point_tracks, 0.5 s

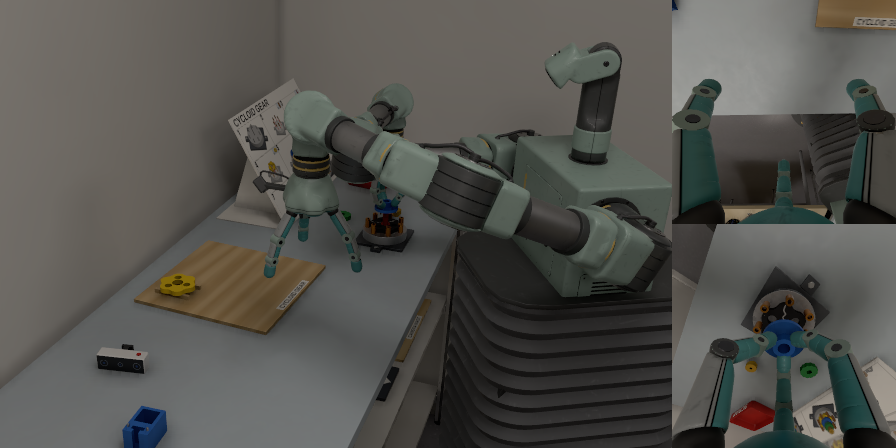R 120 -56 1886, -3 91 42, -98 -11 18, 20, tips 0 -18 146, 15 8 146, -16 9 146. L -44 53 1331, -3 91 42, -18 -42 89, 142, tips 0 82 147, 71 -41 147, -71 -41 147. Base. Camera 842, 3 -91 -42
0: (388.5, 151.7, 1.836)
1: (394.0, 200.4, 1.882)
2: (377.5, 198.6, 1.889)
3: (0.000, -0.018, 0.146)
4: (0.015, 0.008, 0.146)
5: (-0.016, 0.009, 0.146)
10: (309.9, 188.4, 1.281)
11: (302.2, 233.9, 1.403)
12: (316.4, 278.0, 1.259)
13: (0.000, 0.082, 0.147)
14: (0.071, -0.041, 0.147)
15: (-0.071, -0.041, 0.147)
base: (0.000, 0.000, 0.000)

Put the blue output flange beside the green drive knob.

0: (355.3, 139.1, 1.838)
1: (358.3, 188.2, 1.883)
2: (348.6, 186.2, 1.893)
3: (0.000, -0.008, 0.142)
4: (0.000, 0.000, 0.139)
5: (-0.003, 0.002, 0.139)
10: (309.8, 188.4, 1.281)
11: (302.1, 233.9, 1.403)
12: (316.3, 278.1, 1.259)
